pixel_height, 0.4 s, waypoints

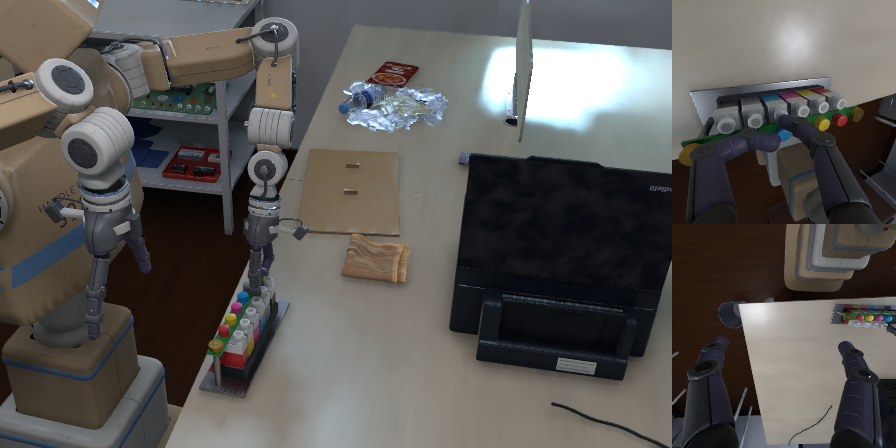R -279 708 901, 0 100 0, 25 0 97, 126, tips 0 -74 146, 0 74 147. L -129 967 1256, -8 94 -33, -23 -34 -91, 0, tips 0 0 146, 0 -12 109. Base. Camera 1094, 1 55 84, 100 -2 0

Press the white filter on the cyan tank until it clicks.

R120294385t500500500i500500500 L256290121500500500500t500500500i500500500 B500500500
